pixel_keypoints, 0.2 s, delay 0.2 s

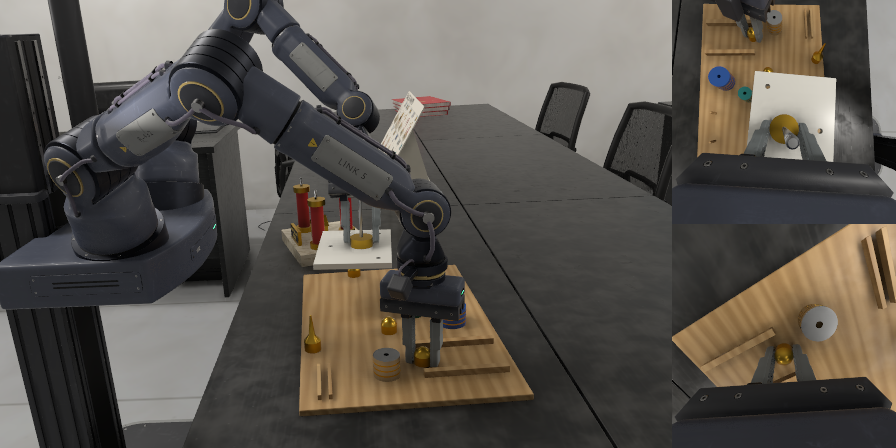R 126 190 881, 5 95 31, -93 -7 36, 25. L 45 21 1070, 2 99 -13, -100 3 9, 39. Base. Camera 483, -6 -95 -31

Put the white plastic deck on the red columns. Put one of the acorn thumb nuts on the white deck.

R571529521586643525560641516 L524373506504470515532472504 B500500500
